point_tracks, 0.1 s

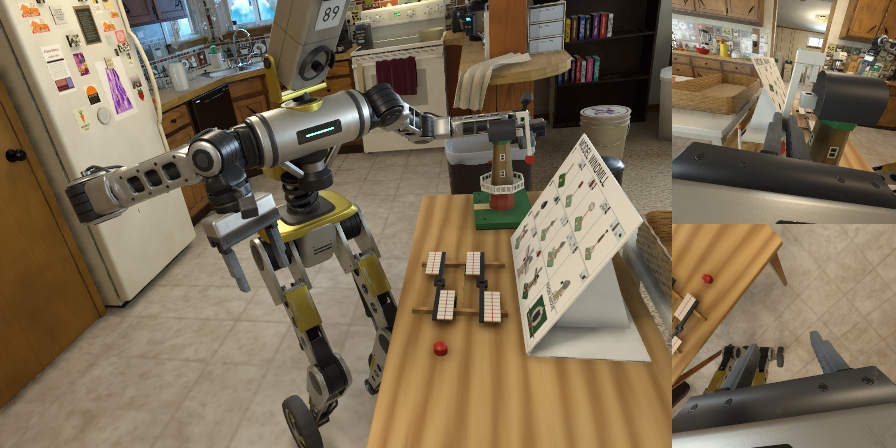R -121 79 786, 30 89 34, -72 45 -53, 70. L 504 -214 1243, -21 46 -86, -95 13 30, 8. Base. Camera 624, -16 -89 -43
0: (235.2, 205.5, 0.745)
1: (283.3, 257.6, 0.810)
2: (239.9, 284.9, 0.762)
10: (521.2, 128.2, 1.347)
11: (521.6, 142.4, 1.247)
12: (532.8, 140.6, 1.239)
base: (0.000, 0.000, 0.000)

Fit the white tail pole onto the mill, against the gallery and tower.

0: (235.4, 205.5, 0.745)
1: (283.6, 257.7, 0.810)
2: (240.1, 284.9, 0.761)
10: (521.3, 129.5, 1.347)
11: (523.2, 143.4, 1.247)
12: (531.4, 142.0, 1.241)
